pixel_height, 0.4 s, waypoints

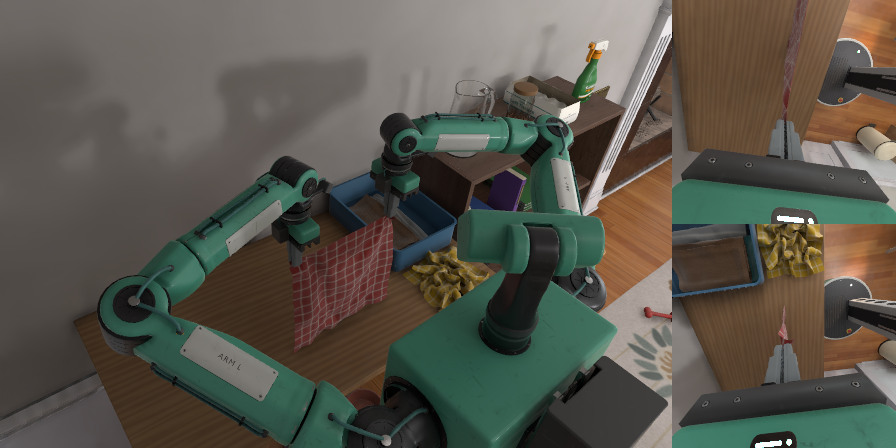R 159 824 989, 0 100 0, 63 0 -78, 2. L -54 824 820, 1 100 -1, 62 -1 -79, 2. Base. Camera 1158, 3 66 75, 100 -4 0

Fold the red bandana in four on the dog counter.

R384213312494500495502 L291261311494499496501 B500500500
